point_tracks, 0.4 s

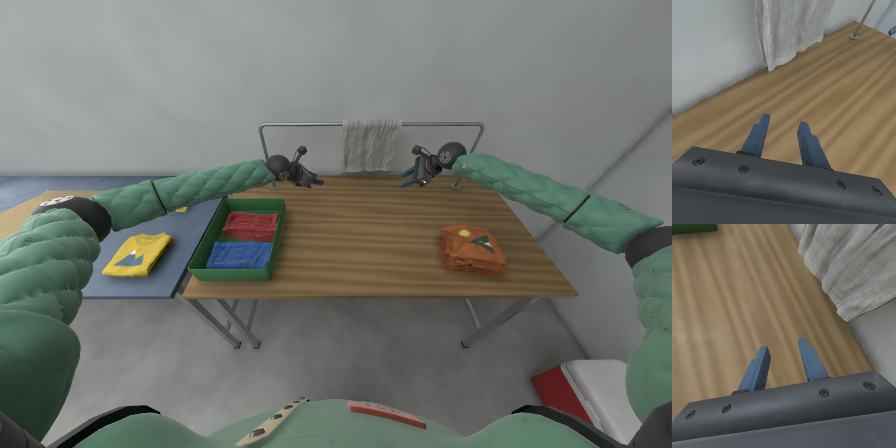R 275 -179 912, -51 22 83, 24 -89 38, 40. L -77 -187 931, 56 1 83, 63 64 -44, 40. Base. Head 0 46. Camera 729, 0 -69 -73
0: (427.7, 166.4, 0.812)
1: (401.7, 185.2, 0.901)
2: (403.5, 173.1, 0.924)
10: (295.9, 172.2, 0.831)
11: (320.7, 182.0, 0.918)
12: (312.2, 174.0, 0.944)
base: (0.000, 0.000, 0.000)
head: (0.000, 0.803)

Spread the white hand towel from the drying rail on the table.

0: (434.6, 169.5, 0.849)
1: (405.4, 181.4, 0.935)
2: (410.3, 171.2, 0.958)
10: (301.6, 173.5, 0.865)
11: (326.5, 179.3, 0.947)
12: (317.5, 172.4, 0.973)
